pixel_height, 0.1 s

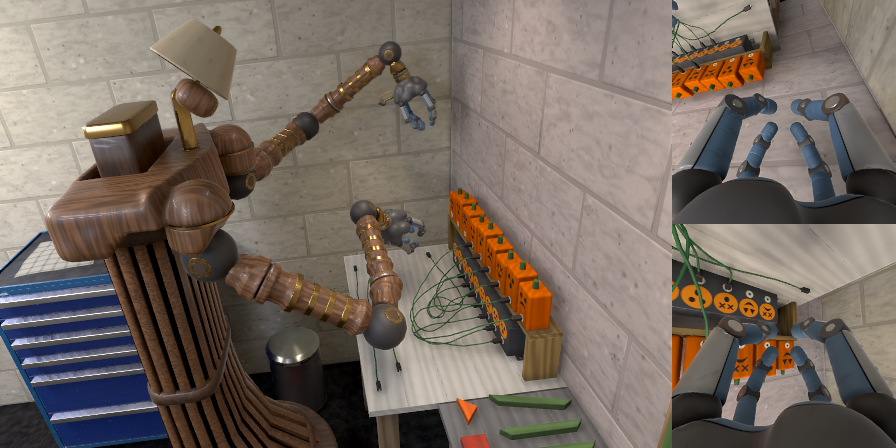R 186 805 1465, 59 63 51, -12 -56 82, 35, tips 0 -27 179, 27 0 179, 0 27 179, -27 0 179. L 289 488 1763, 42 90 -8, -50 31 81, 34, tips 0 27 179, 27 0 178, 0 -27 179, -27 0 179. Base. Camera 986, -5 44 89, 99 10 0

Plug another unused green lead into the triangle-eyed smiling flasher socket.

R402238161500481501499t500500500i500500500m500500500r500499500 L425121498500500500499t500499499i500500500m500500500r500500500 B500500500
